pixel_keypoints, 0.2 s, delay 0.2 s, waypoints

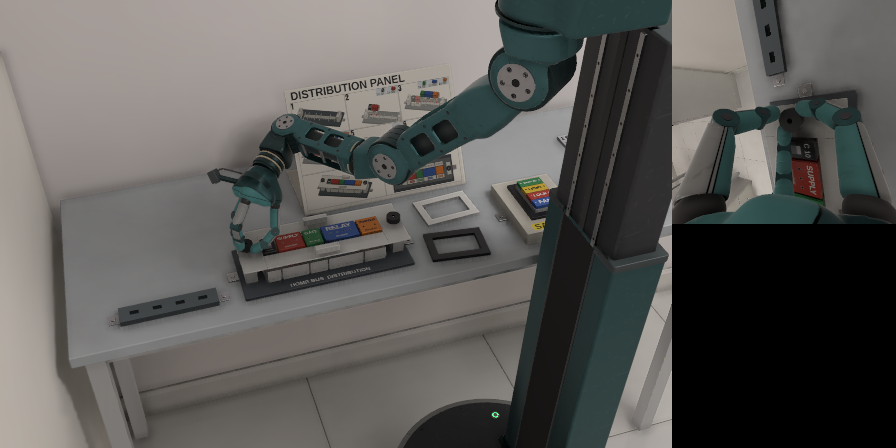R -184 40 1632, -27 94 20, 41 -8 91, 23, tips 0 -14 149, 21 12 152, -18 10 151. Base. Camera 1159, -2 -77 -64

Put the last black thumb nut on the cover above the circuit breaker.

R428451497403531507411531497t500500500i491495497m508495496 B500500500
